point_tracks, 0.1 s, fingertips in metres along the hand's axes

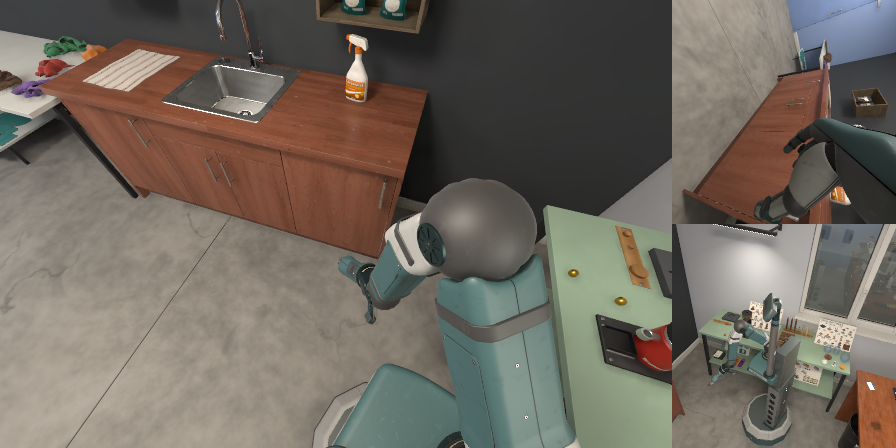R 68 129 826, 33 9 94, -85 -41 34, 51, tips 15 2 124, 15 91 125, 6 44 74. Base. Head 37 54. Camera 861, 0 -58 -81
0: (346.0, 269.4, 0.713)
1: (368.4, 272.1, 0.814)
2: (347.6, 261.1, 0.837)
3 thumb: (0.015, 0.002, 0.124)
4 index: (0.015, 0.091, 0.125)
5 middle: (0.006, 0.044, 0.074)
base: (0.000, 0.000, 0.000)
head: (0.638, 0.948)

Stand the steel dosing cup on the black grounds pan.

0: (346.2, 269.1, 0.714)
1: (368.6, 271.9, 0.815)
2: (347.7, 260.9, 0.838)
5 middle: (0.007, 0.044, 0.074)
base: (0.043, 0.000, -0.001)
